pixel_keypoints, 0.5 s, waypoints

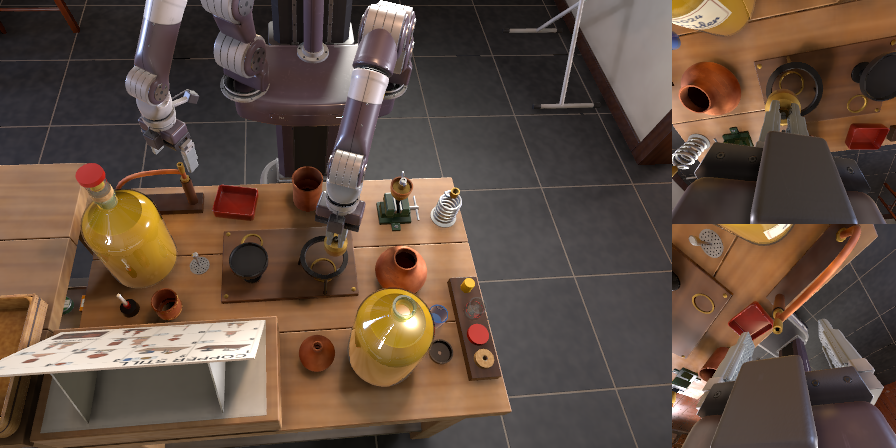R -386 -162 1128, -5 51 86, -87 -45 21, 94. L 0 33 1062, -9 61 79, -96 -25 8, 15. Base. Camera 1813, 6 -51 -86

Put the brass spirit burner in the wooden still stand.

L490506573481549567491553567 B500500500
